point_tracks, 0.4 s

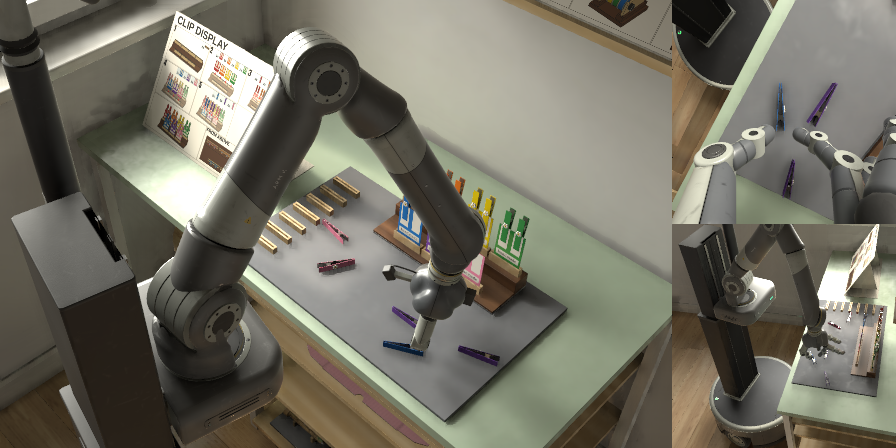R 162 201 1651, -14 66 74, 29 -68 67, 23, tips 0 -24 176, 30 124 157, 0 22 178, -30 121 160. Base. Camera 1361, 0 -72 -69
0: (435.6, 291.3, 1.563)
1: (418.7, 338.9, 1.637)
2: (423.9, 321.4, 1.666)
3: (0.000, -0.024, 0.176)
4: (0.030, 0.124, 0.157)
5: (0.000, 0.022, 0.178)
6: (-0.030, 0.121, 0.160)
base: (0.000, 0.000, 0.000)

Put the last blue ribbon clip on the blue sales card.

0: (434.5, 293.0, 1.563)
1: (419.2, 341.7, 1.635)
2: (423.1, 323.9, 1.665)
3: (0.000, -0.024, 0.175)
4: (0.030, 0.125, 0.157)
6: (-0.030, 0.125, 0.156)
